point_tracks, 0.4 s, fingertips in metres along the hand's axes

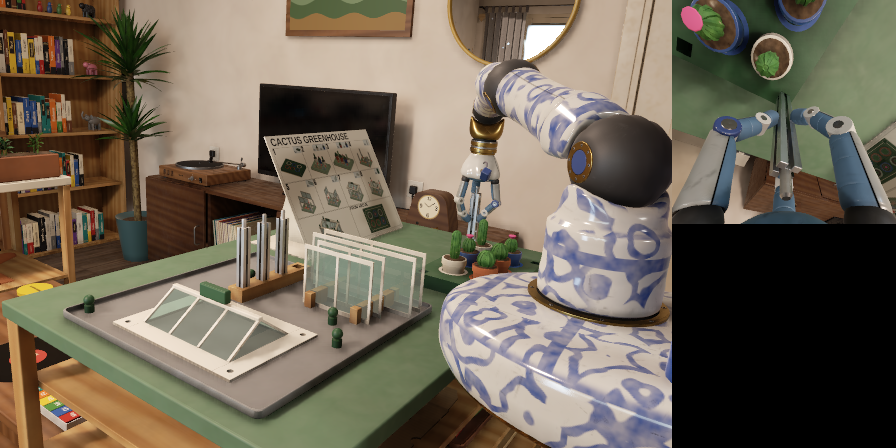R 325 -19 1344, -7 96 26, -79 -21 57, 16, tips 0 -15 145, 15 8 146, -13 8 146. Base. Camera 410, 6 -97 -25
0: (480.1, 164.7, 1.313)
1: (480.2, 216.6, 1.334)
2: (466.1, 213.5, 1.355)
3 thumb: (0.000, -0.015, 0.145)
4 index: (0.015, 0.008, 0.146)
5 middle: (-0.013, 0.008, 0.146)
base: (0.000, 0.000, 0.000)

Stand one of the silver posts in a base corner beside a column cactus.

0: (480.0, 165.9, 1.314)
1: (477.2, 217.2, 1.339)
2: (468.8, 215.3, 1.351)
3 thumb: (0.000, -0.006, 0.140)
4 index: (-0.001, 0.002, 0.137)
5 middle: (0.002, 0.000, 0.137)
